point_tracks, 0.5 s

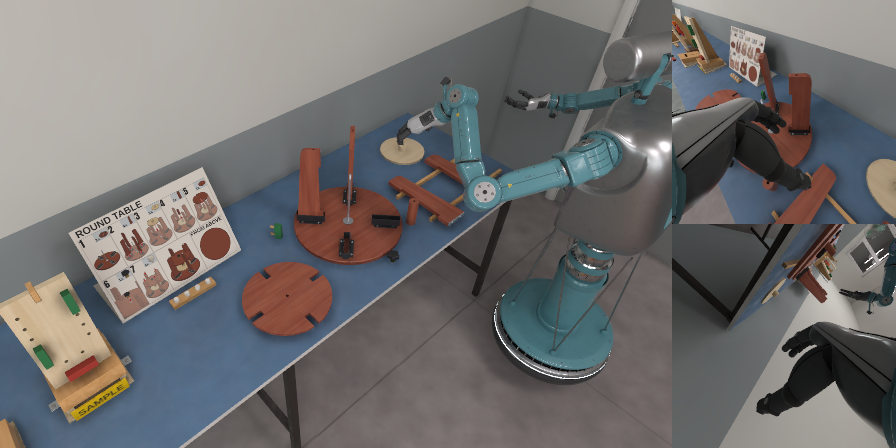R 759 -543 2104, -68 -54 50, -73 47 -49, 84, tips 15 -3 124, 21 96 126, 4 96 125. L 250 -289 1582, -3 22 98, 92 -37 11, 83, tips 15 2 125, 22 -96 125, 4 -96 126. Base. Camera 1216, 2 -72 -70
0: (538.5, 107.1, 2.044)
1: (520.4, 90.9, 2.129)
2: (506.7, 99.4, 2.078)
3: (0.015, -0.003, 0.124)
4: (0.021, 0.096, 0.126)
5: (0.004, 0.096, 0.125)
10: (420.7, 116.4, 1.465)
11: (427.7, 126.8, 1.588)
12: (398.5, 138.1, 1.576)
13: (0.015, 0.002, 0.125)
14: (0.022, -0.096, 0.125)
15: (0.004, -0.096, 0.126)
base: (0.000, 0.000, 0.000)

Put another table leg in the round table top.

0: (538.6, 107.0, 2.044)
1: (520.4, 90.9, 2.129)
2: (506.8, 99.3, 2.078)
4: (0.021, 0.097, 0.126)
10: (421.8, 118.8, 1.551)
11: (435.3, 131.1, 1.663)
12: (410.7, 148.5, 1.654)
13: (0.015, 0.003, 0.125)
